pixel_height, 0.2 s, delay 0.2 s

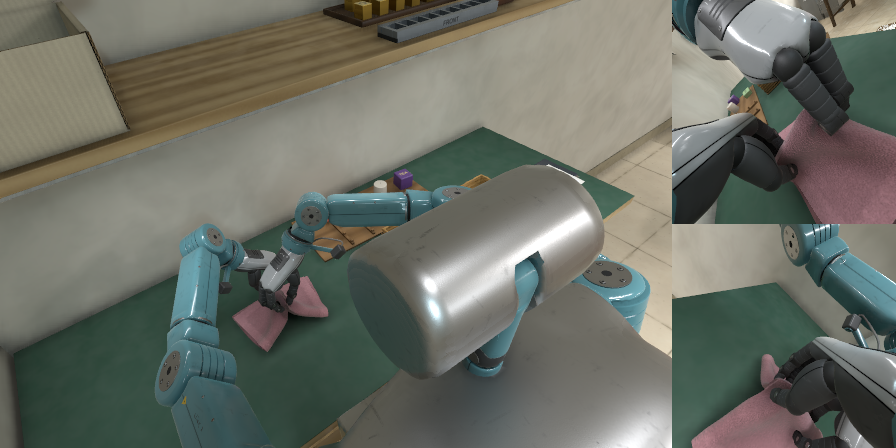R -153 717 557, 0 100 0, -81 0 -59, 7, tips 16 38 123, 21 59 125, 5 60 124. L -200 751 627, 0 100 0, -84 0 -54, 8, tips 16 -38 123, 21 -61 124, 4 -63 124. Base. Camera 794, -4 66 75, 100 6 0

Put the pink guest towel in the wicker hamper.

R283299094500500500493t501515494i499489496m499497499 L267283065500500500492t501486495i499510497m500505499
